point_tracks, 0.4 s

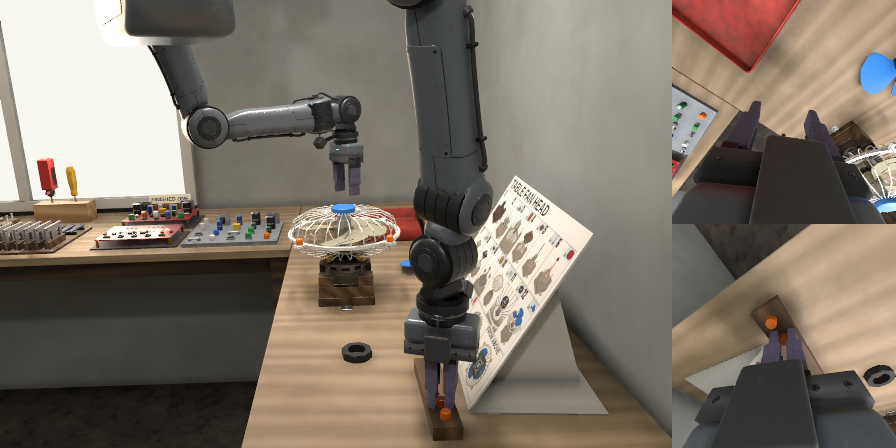R 147 243 773, 4 97 26, -94 -5 34, 12. L 29 -95 1479, 4 96 26, 51 21 -84, 64. Base. Camera 473, -4 -96 -26
0: (441.3, 317.3, 0.742)
1: (451.8, 398.1, 0.768)
2: (428.8, 394.5, 0.778)
10: (344.5, 142.7, 1.448)
11: (354.3, 190.1, 1.444)
12: (337.9, 185.2, 1.515)
base: (0.000, 0.000, 0.000)

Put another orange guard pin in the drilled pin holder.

0: (441.6, 316.9, 0.742)
1: (457.6, 398.6, 0.765)
2: (423.8, 393.3, 0.781)
10: (344.5, 142.6, 1.448)
11: (354.3, 190.0, 1.444)
12: (337.9, 185.2, 1.515)
